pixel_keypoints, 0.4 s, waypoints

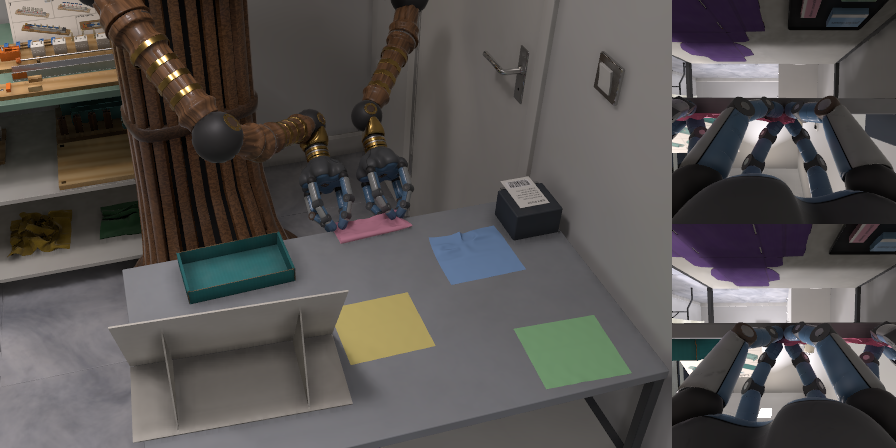R 0 3 2063, 24 91 -34, 77 -39 -50, 11, tips 0 -15 179, 14 0 178, 0 16 179, -16 0 179. L 146 -23 2093, 23 91 -34, 59 15 80, 8, tips 0 15 176, 15 0 176, 0 -12 176, -14 0 176. Base. Camera 1296, -1 -78 -62

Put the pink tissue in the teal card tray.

R488433500496501499503496501t500508496i489500494m500488494r511500494 L545419500559484499555481502t500498500i499500499m500503499r502500499 B500500500
